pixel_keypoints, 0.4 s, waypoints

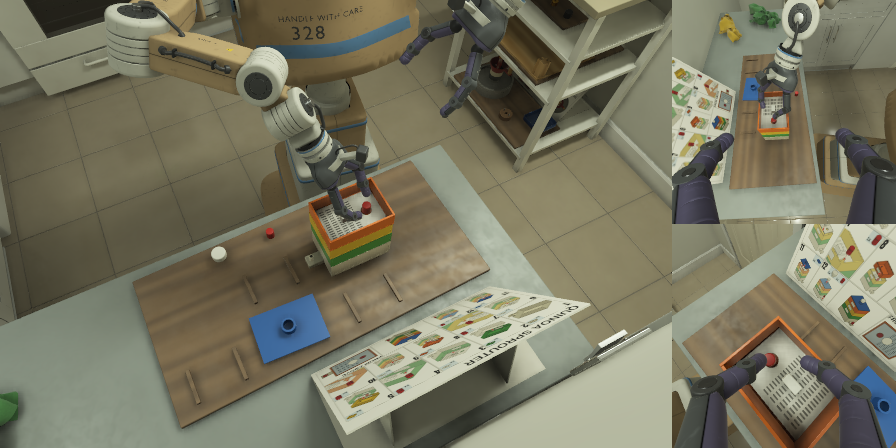R 47 -41 932, 51 56 65, -32 83 -46, 36, tips 0 -27 147, 0 26 147. L 149 -231 800, -59 62 52, -43 -78 45, 112, tips 0 65 146, 0 -64 147. Base. Camera 988, -1 -49 -87

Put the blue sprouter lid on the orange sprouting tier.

R430483443479539427457576427t500497500i500503500 L643196500569248501611330498i500500500 B500500500
